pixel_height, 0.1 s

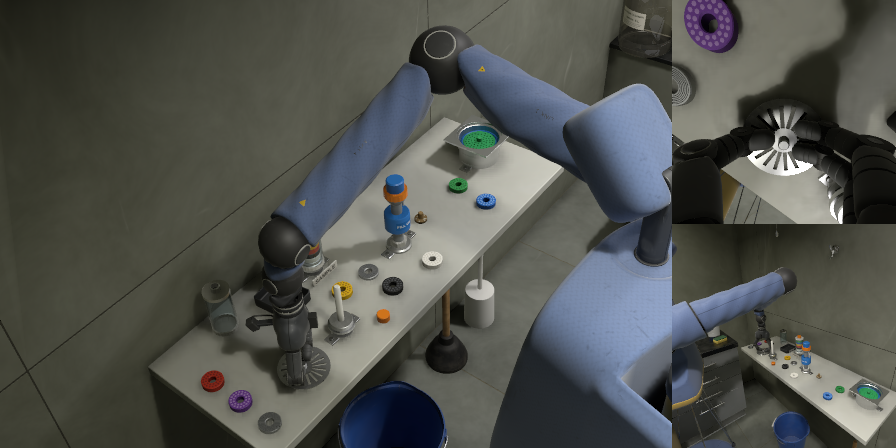R -202 1343 1058, -1 100 -1, 1 1 100, 20, tips 0 -22 159, 15 21 160, -15 21 160. Camera 1350, -6 67 74, 100 10 0

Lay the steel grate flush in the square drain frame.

R299366006500500500490t500505500i500496500m500496500
